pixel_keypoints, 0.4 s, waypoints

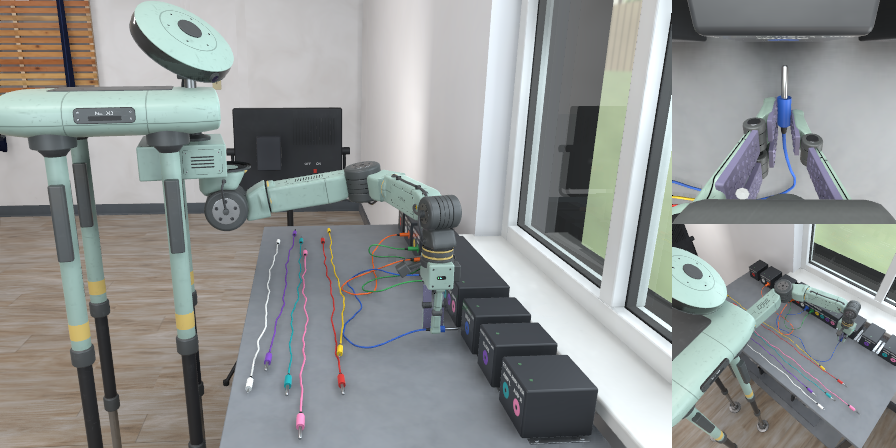R 210 212 1194, 1 96 28, 6 28 -96, 13. Base. Camera 597, 0 -96 -29

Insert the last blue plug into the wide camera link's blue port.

R609568500605643495607649505 B500500500
